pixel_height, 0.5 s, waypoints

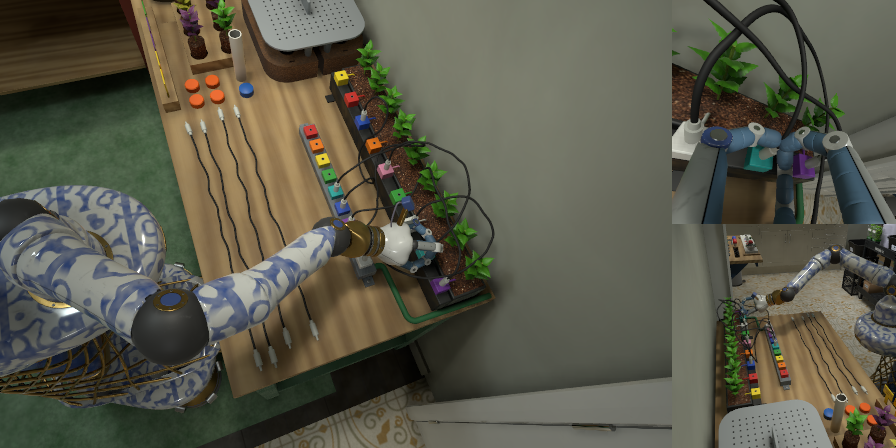R 289 808 326, 92 37 9, 15 -12 -98, 0, tips 0 -12 132, 1 2 132, -8 6 131. Base. Camera 929, 9 90 42, 100 -9 0

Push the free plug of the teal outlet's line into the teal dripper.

R430245136500500500529t500490501i520511501m490505501 B500500500
